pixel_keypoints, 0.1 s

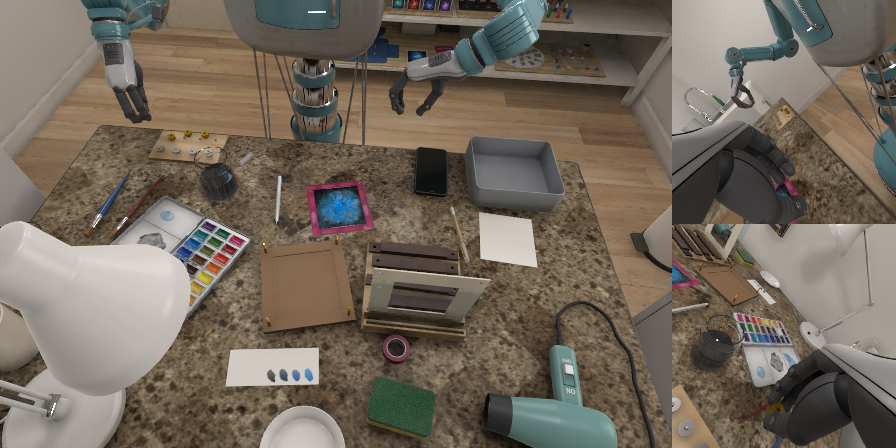R -397 -229 821, 1 60 80, 13 79 -60, 8, tips 16 34 124, 24 56 125, 7 59 125. L 154 -238 816, -17 57 80, 98 20 6, 25, tips 15 -27 124, 21 -66 125, 4 -68 125. Base. Camera 672, 0 -60 -80

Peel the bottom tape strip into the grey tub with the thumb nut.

R282251500308328497306337504t501512496i499494498m500494497 L595245500585329500562321500t500501500i500499500m500501500 B500503500
